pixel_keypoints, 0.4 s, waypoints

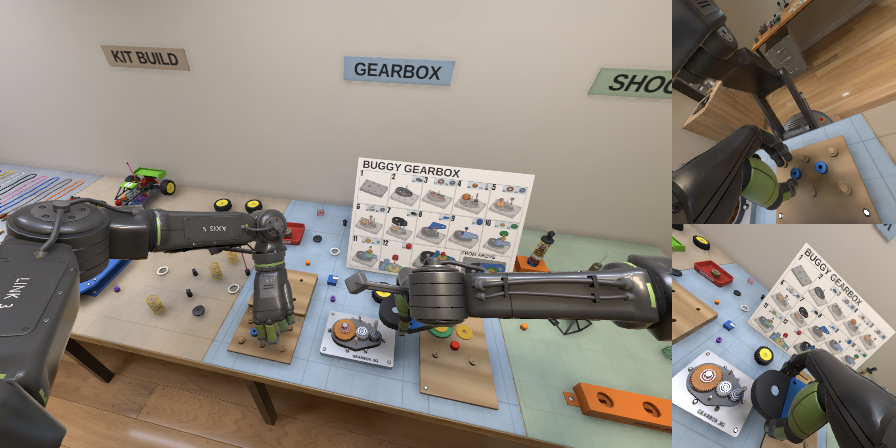R 129 168 564, 0 76 65, 20 -63 75, 61, tips 15 8 124, 24 82 125, 7 85 125, -10 42 56, -22 41 51. L -137 221 626, 2 75 66, -11 -65 75, 24, tips 15 -27 124, 24 -66 125, 6 -66 126, -10 -40 66, -21 -39 60. Base. Camera 627, 0 -76 -65

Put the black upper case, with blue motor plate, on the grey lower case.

R566567505556650516558607495t502530496i499484498m499484497r500501500l500500500 L425602499436636503435668496t500500501i500500500m500500500r500500500l500500500 B500500500
